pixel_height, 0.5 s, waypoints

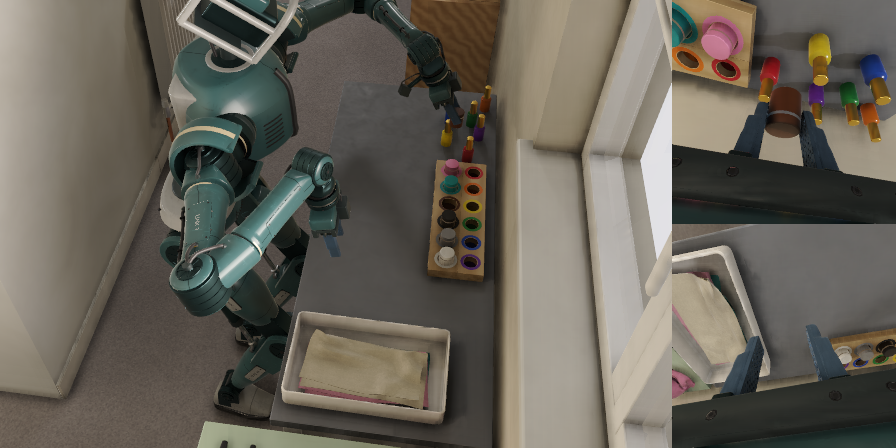R 2 1197 1022, 21 98 -2, 10 0 100, 46. L 300 1268 1498, 46 89 -4, 10 0 100, 33. Base. Camera 1399, 0 75 67, 100 0 0

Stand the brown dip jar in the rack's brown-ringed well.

R335240202 L452171124501529500467 B500500500
